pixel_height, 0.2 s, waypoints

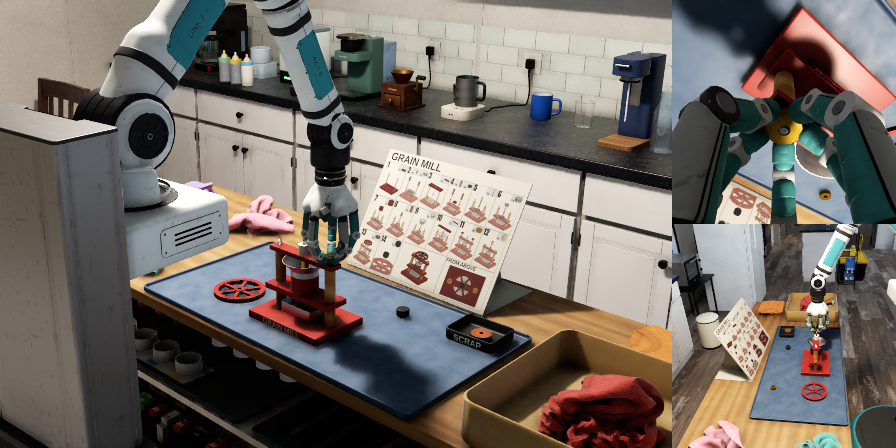R -10 628 1573, 0 100 0, -52 0 86, 20, tips 0 -18 146, 18 -5 146, 12 14 146, -10 14 146, -17 -7 146. Base. Camera 804, 0 34 94, 100 0 0

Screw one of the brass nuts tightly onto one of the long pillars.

R329254176500554500485t500516491i474508483m483480484r515479483l524509484
